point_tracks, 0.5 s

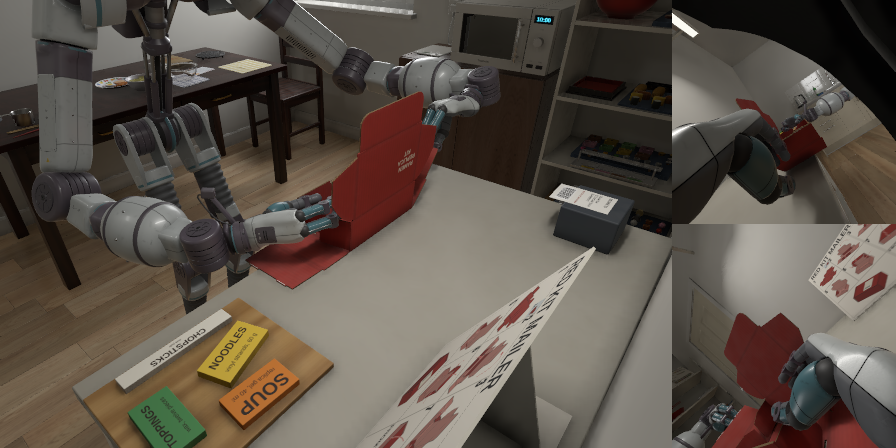R -26 -45 948, 69 -41 59, 70 19 -69, 34, tips 22 31 153, 29 85 155, 6 86 155. L 236 -191 1172, -37 92 8, 55 15 82, 26, tips 21 -35 153, 30 -81 155, 6 -82 155. Base. Camera 565, -2 -84 -54
0: (277.7, 225.0, 0.876)
1: (313.4, 199.0, 0.966)
2: (331.3, 203.0, 0.929)
3: (0.022, 0.031, 0.153)
4: (0.029, 0.085, 0.155)
5: (0.006, 0.086, 0.155)
10: (446.1, 103.6, 1.163)
11: (431.1, 150.6, 1.191)
12: (424.1, 145.3, 1.153)
13: (0.021, -0.035, 0.153)
14: (0.030, -0.081, 0.155)
15: (0.006, -0.082, 0.155)
base: (0.000, 0.000, 0.000)

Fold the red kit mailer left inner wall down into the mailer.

0: (279.7, 230.9, 0.881)
1: (314.4, 203.6, 0.971)
2: (333.2, 208.7, 0.934)
3: (0.016, 0.030, 0.153)
5: (0.003, 0.087, 0.155)
10: (444.5, 105.2, 1.157)
11: (428.6, 152.3, 1.178)
12: (420.5, 144.9, 1.139)
13: (0.021, -0.032, 0.153)
14: (0.030, -0.084, 0.155)
15: (0.006, -0.084, 0.155)
